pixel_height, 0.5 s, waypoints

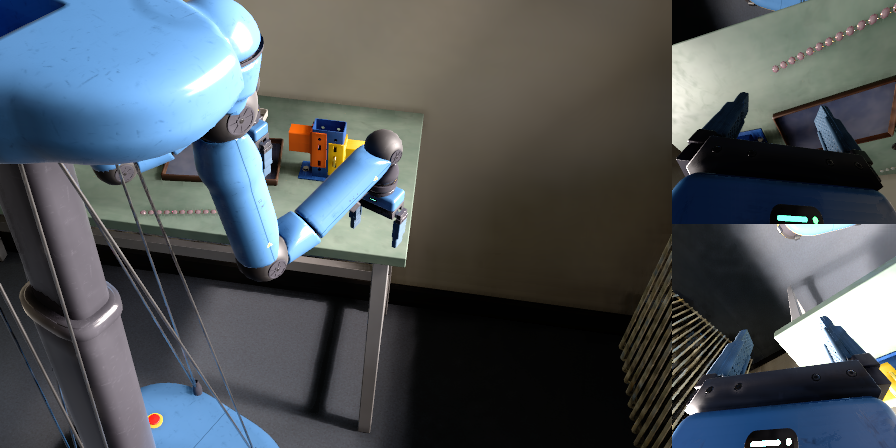R 118 1105 1153, 0 100 0, -84 0 55, 94. L -179 1105 1379, 0 100 0, -84 0 55, 94. Base. Camera 1237, 2 69 73, 100 -3 0

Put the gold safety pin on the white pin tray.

R375229131 L247161131 B539456355
